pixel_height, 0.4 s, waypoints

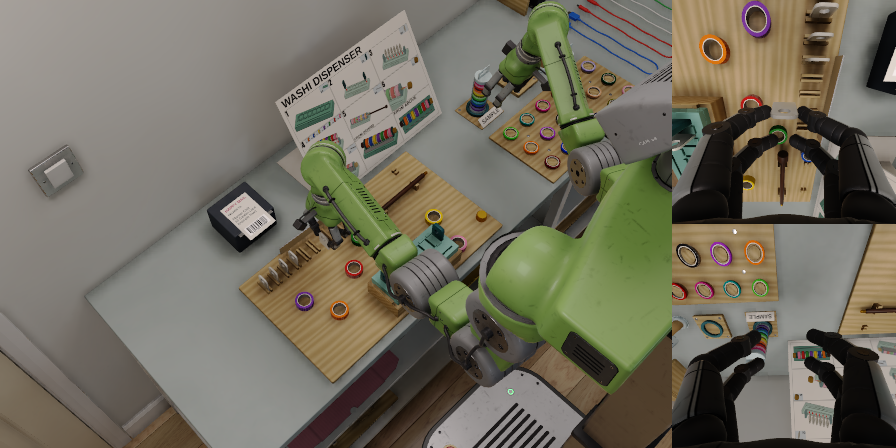R 333 1255 1156, -19 96 20, -74 0 -68, 50, tips 18 -33 147, 18 33 147, -18 33 147, -18 -33 147. L -76 1339 828, -1 100 1, -69 -1 73, 26, tips 18 21 147, 18 -21 147, -18 -14 145, -18 14 145. Base. Camera 1462, -4 84 54, 100 5 0

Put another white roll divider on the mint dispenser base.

R502089207500500500501t500500500i500500500m500501500r500499500 L379234166499500499485t500497499i500503499m500495501r500505501
